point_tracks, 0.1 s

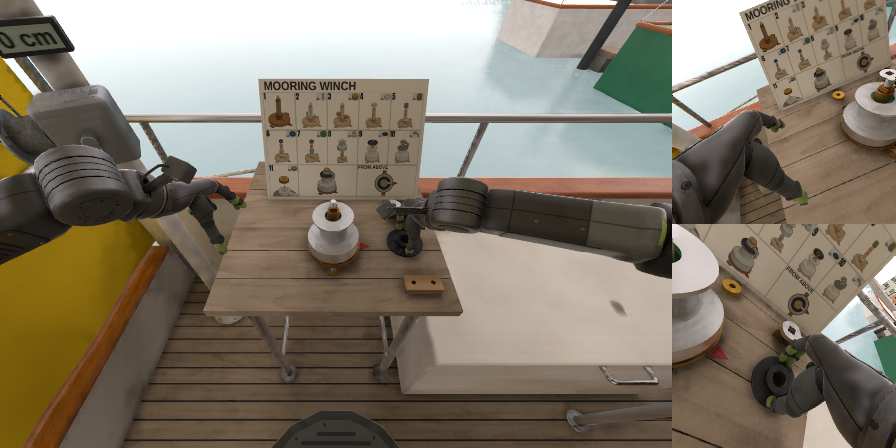R 165 28 580, 0 68 74, -1 -74 68, 57, tips 15 11 125, 23 82 126, 6 82 125, -10 41 66, -22 40 60. L -207 0 488, 34 63 69, 1 74 -68, 96, tips 15 13 123, 24 -104 125, 6 -106 126, -10 -40 66, -21 -39 59. Base. Head 0 38. Camera 471, 0 -68 -74
0: (418.0, 196.5, 0.492)
1: (408.6, 248.3, 0.554)
2: (402.1, 223.1, 0.606)
3: (0.015, 0.011, 0.125)
4: (0.023, 0.082, 0.126)
5: (0.006, 0.082, 0.125)
6: (-0.010, 0.041, 0.066)
7: (-0.022, 0.040, 0.060)
10: (183.1, 176.4, 0.404)
11: (220.8, 246.5, 0.448)
12: (237.5, 202.9, 0.527)
13: (0.015, 0.013, 0.123)
14: (0.024, -0.104, 0.125)
15: (0.006, -0.106, 0.126)
16: (-0.010, -0.040, 0.066)
17: (-0.021, -0.039, 0.059)
base: (0.000, 0.000, 0.000)
head: (0.002, 0.671)

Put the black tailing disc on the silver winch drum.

0: (417.6, 197.3, 0.493)
1: (408.1, 248.8, 0.556)
2: (401.7, 223.5, 0.607)
5: (0.006, 0.082, 0.126)
7: (-0.021, 0.039, 0.059)
10: (183.0, 176.4, 0.404)
11: (220.7, 246.6, 0.448)
12: (237.4, 202.8, 0.526)
14: (0.024, -0.106, 0.125)
15: (0.006, -0.107, 0.126)
16: (-0.010, -0.041, 0.066)
head: (0.005, 0.672)
